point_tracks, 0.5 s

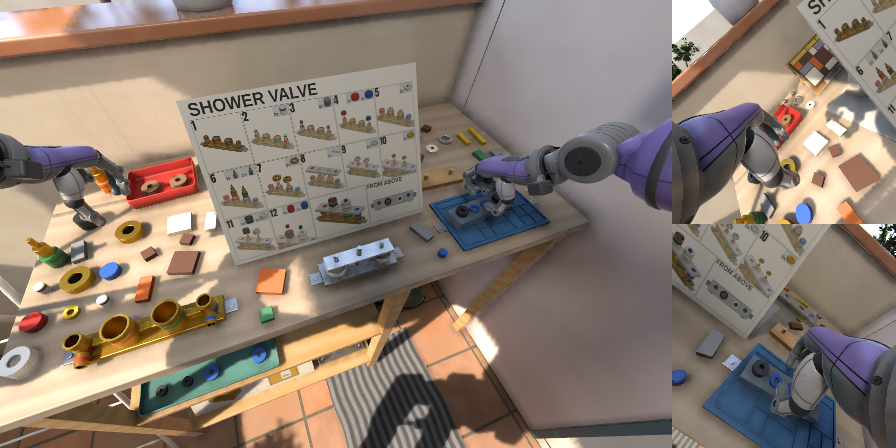R 302 -45 591, 0 62 78, -42 -71 56, 16, tips 17 25 106, 17 68 107, 6 44 74, -10 40 66. L -378 -35 467, 0 62 78, 1 78 -62, 52, tips 15 -13 124, 23 -80 125, 6 -80 126, -10 -40 66. Base. Head 0 52. Camera 487, 0 -62 -78
0: (504.8, 155.3, 0.497)
1: (483.9, 207.2, 0.581)
2: (471.9, 195.9, 0.601)
3: (0.017, 0.025, 0.106)
4: (0.017, 0.068, 0.107)
5: (0.006, 0.044, 0.074)
6: (-0.010, 0.040, 0.066)
10: (51.5, 140.6, 0.373)
11: (97.1, 218.6, 0.444)
12: (118.5, 186.8, 0.489)
13: (0.015, -0.013, 0.124)
14: (0.023, -0.080, 0.125)
15: (0.006, -0.080, 0.126)
16: (-0.010, -0.040, 0.066)
base: (0.000, 0.000, 0.000)
head: (0.001, 0.902)

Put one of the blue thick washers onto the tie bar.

0: (501.8, 161.1, 0.505)
1: (481.8, 211.4, 0.589)
2: (469.9, 200.1, 0.610)
4: (0.017, 0.069, 0.107)
6: (-0.010, 0.040, 0.067)
10: (51.2, 140.5, 0.373)
11: (96.8, 218.6, 0.444)
12: (118.4, 186.6, 0.489)
13: (0.014, -0.013, 0.124)
